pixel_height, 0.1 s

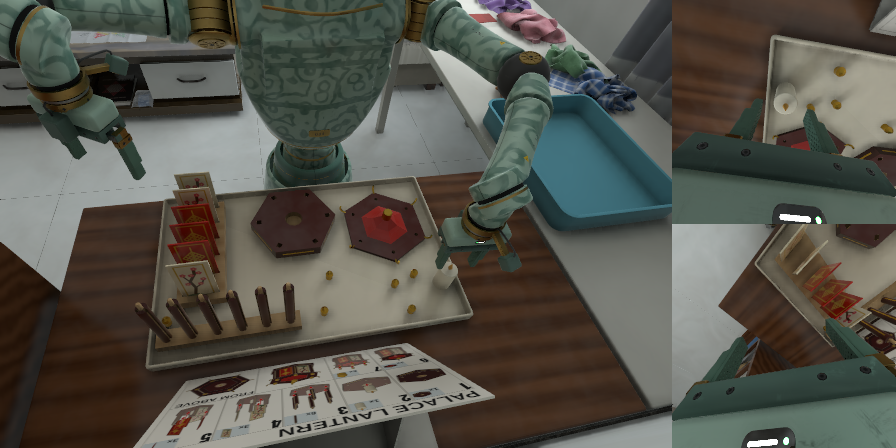R -350 454 445, 1 100 0, 94 -1 -35, 110. L 289 618 375, 1 100 0, -99 1 -11, 58. Base. Camera 721, 6 80 59, 100 -7 0

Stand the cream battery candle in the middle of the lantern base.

R106160266 L451265083 B500500500
